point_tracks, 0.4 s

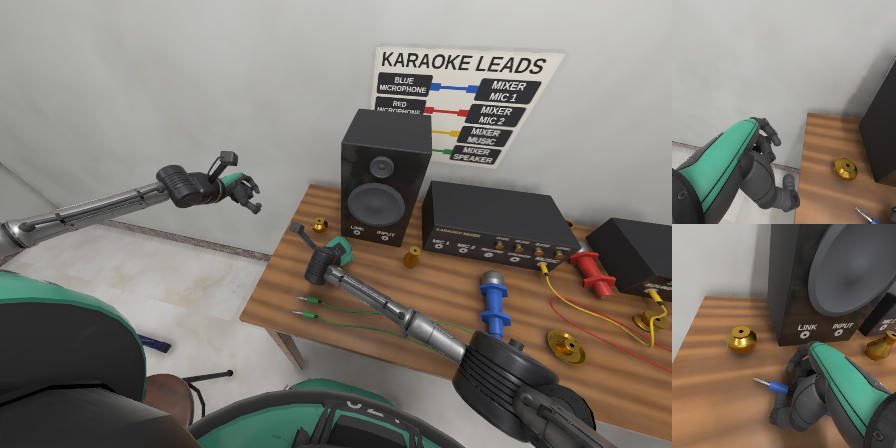R -24 91 692, -29 36 89, 73 -52 45, 18, tips 17 24 106, 17 70 108, 6 44 74, -10 41 66, -22 39 59. L -210 -66 626, 51 45 73, 28 72 -64, 29, tips 16 -17 107, 16 -78 108, 6 -44 74, -10 -40 66, -22 -39 60. Base. Head 14 45. Camera 594, -1 -67 -74
0: (339.4, 241.5, 0.586)
1: (322.7, 256.1, 0.684)
2: (331.8, 248.9, 0.701)
3: (0.017, 0.024, 0.106)
4: (0.017, 0.070, 0.108)
5: (0.006, 0.044, 0.074)
6: (-0.010, 0.041, 0.066)
7: (-0.022, 0.039, 0.059)
10: (221.8, 173.3, 0.538)
11: (260.3, 205.4, 0.610)
12: (259.1, 193.9, 0.642)
13: (0.016, -0.017, 0.107)
14: (0.016, -0.078, 0.108)
15: (0.006, -0.044, 0.074)
16: (-0.010, -0.040, 0.066)
17: (-0.022, -0.039, 0.060)
base: (0.000, 0.000, 0.000)
head: (0.244, 0.786)

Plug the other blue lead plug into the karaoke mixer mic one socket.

0: (339.5, 244.7, 0.597)
1: (323.0, 258.6, 0.695)
2: (332.0, 251.5, 0.712)
3: (0.016, 0.023, 0.107)
4: (0.016, 0.071, 0.108)
7: (-0.021, 0.039, 0.059)
10: (221.9, 173.3, 0.538)
11: (260.4, 205.4, 0.610)
12: (259.2, 193.9, 0.642)
13: (0.016, -0.016, 0.107)
17: (-0.021, -0.039, 0.060)
